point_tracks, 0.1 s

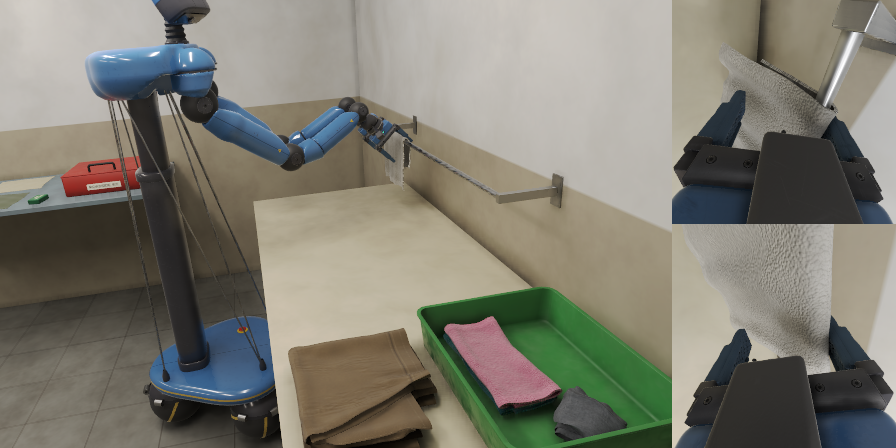R 250 -290 1910, 74 56 37, 64 -76 -14, 90. L 214 -353 2077, 75 56 36, 64 -76 -14, 91. Base. Camera 702, -7 -93 -36
0: (377.5, 128.9, 1.866)
1: (390.2, 159.3, 1.918)
2: (408.8, 137.2, 1.902)
10: (365.0, 121.5, 2.033)
11: (394.1, 129.2, 2.069)
12: (377.0, 149.7, 2.085)
base: (0.000, 0.000, 0.000)

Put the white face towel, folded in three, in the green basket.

0: (375.2, 127.9, 1.863)
1: (388.1, 158.3, 1.915)
2: (406.5, 136.4, 1.900)
10: (363.3, 120.8, 2.030)
11: (392.4, 128.7, 2.066)
12: (375.4, 149.0, 2.082)
